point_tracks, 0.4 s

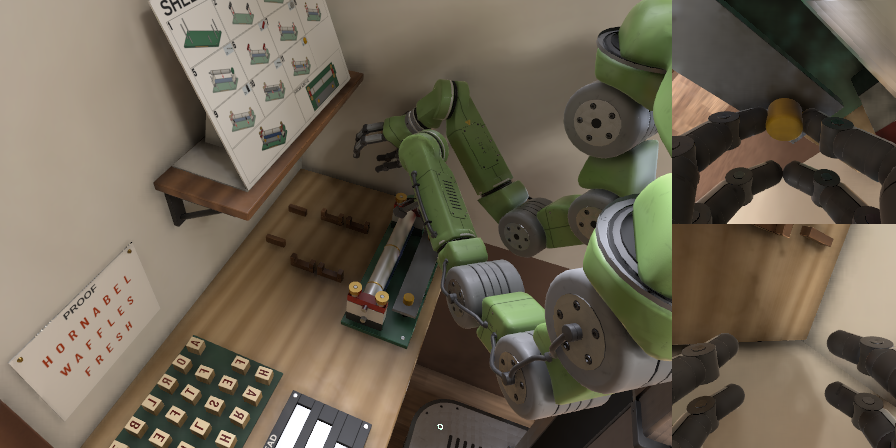R 83 -168 1150, -60 35 71, -78 -43 -45, 53, tips 19 -35 146, 18 34 147, -18 35 146, -18 -35 147. L 241 18 1085, 29 62 73, -29 -67 68, 16, tips 18 16 146, 18 -16 147, -18 -8 144, -18 7 144. Base. Camera 1678, 2 -71 -71
0: (403.4, 130.4, 1.065)
1: (379.8, 161.9, 1.167)
2: (357.4, 147.0, 1.134)
3: (0.019, -0.035, 0.146)
4: (0.018, 0.034, 0.147)
5: (-0.018, 0.035, 0.146)
6: (-0.018, -0.035, 0.147)
10: (431.9, 196.6, 0.998)
11: (435.6, 225.5, 1.098)
12: (442.4, 236.1, 1.073)
13: (0.018, 0.016, 0.146)
14: (0.018, -0.016, 0.147)
15: (-0.018, -0.008, 0.144)
16: (-0.018, 0.007, 0.144)
base: (0.000, 0.000, 0.000)

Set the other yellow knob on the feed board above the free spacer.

0: (403.4, 130.5, 1.065)
1: (379.9, 161.9, 1.167)
2: (357.3, 147.0, 1.134)
3: (0.019, -0.034, 0.146)
4: (0.018, 0.035, 0.147)
5: (-0.018, 0.034, 0.146)
10: (431.3, 198.3, 1.001)
11: (434.9, 226.7, 1.102)
12: (442.1, 238.0, 1.076)
13: (0.018, 0.017, 0.146)
14: (0.018, -0.017, 0.147)
15: (-0.018, -0.010, 0.144)
16: (-0.018, 0.009, 0.144)
